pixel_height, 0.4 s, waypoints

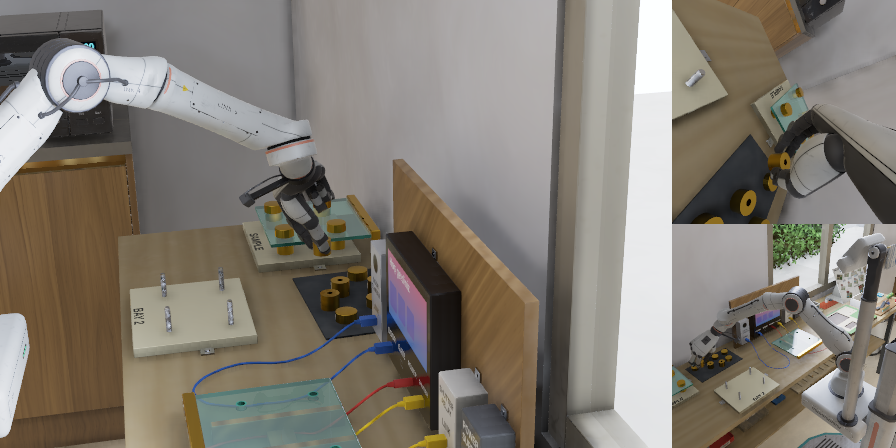R -58 736 1958, 41 90 15, -35 0 94, 26, tips 21 42 176, 33 87 178, 8 91 178, -14 59 80, -31 59 73. Base. Camera 829, -1 34 94, 100 3 0

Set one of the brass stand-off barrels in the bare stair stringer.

R272232123498475503485t503531489i498484495m500484494r500502499l501499500 B500500500
